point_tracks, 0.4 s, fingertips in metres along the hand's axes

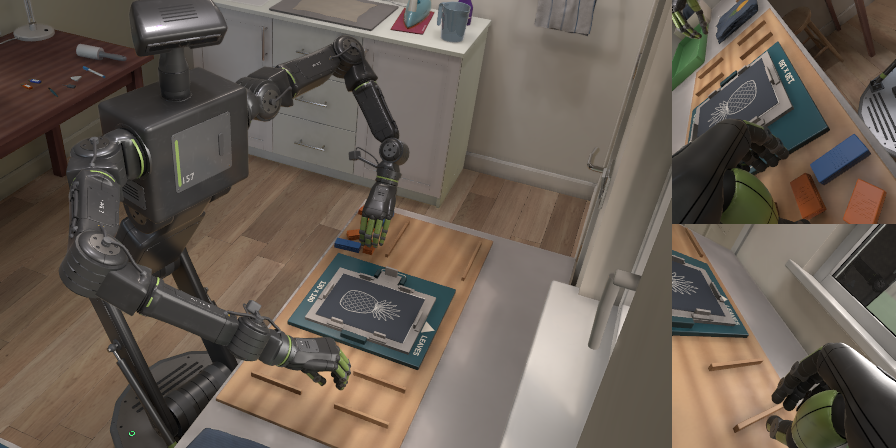R -15 301 1417, 24 74 63, 93 -36 6, 12, tips 15 33 124, 21 60 125, 4 60 125, -12 61 122, -28 62 109. L 91 23 1896, -5 79 61, 35 -56 75, 65, tips 15 -7 124, 21 -87 126, 4 -86 126, -12 -87 121, -27 -89 109. Base. Camera 1181, 5 -81 -58
0: (311.2, 336.9, 1.342)
1: (319.9, 378.8, 1.416)
2: (334.8, 372.9, 1.418)
3 thumb: (0.015, 0.033, 0.124)
4 index: (0.021, 0.060, 0.125)
5 middle: (0.004, 0.060, 0.125)
6 ring: (-0.012, 0.061, 0.122)
7 little: (-0.028, 0.062, 0.109)
10: (373.1, 194.8, 1.822)
11: (374.3, 222.8, 1.928)
12: (364.3, 241.1, 1.864)
13 thumb: (0.015, -0.007, 0.124)
14 index: (0.021, -0.087, 0.126)
15 middle: (0.004, -0.086, 0.126)
16 ring: (-0.012, -0.087, 0.121)
17 little: (-0.027, -0.089, 0.109)
base: (0.000, 0.000, 0.000)

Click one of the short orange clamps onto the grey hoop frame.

0: (311.3, 336.6, 1.343)
1: (319.9, 378.6, 1.417)
2: (335.0, 372.6, 1.419)
3 thumb: (0.014, 0.033, 0.124)
5 middle: (0.004, 0.061, 0.125)
6 ring: (-0.012, 0.060, 0.122)
7 little: (-0.028, 0.063, 0.109)
10: (372.6, 198.3, 1.837)
11: (374.0, 227.3, 1.939)
12: (363.5, 244.7, 1.875)
14 index: (0.021, -0.087, 0.125)
16 ring: (-0.012, -0.087, 0.122)
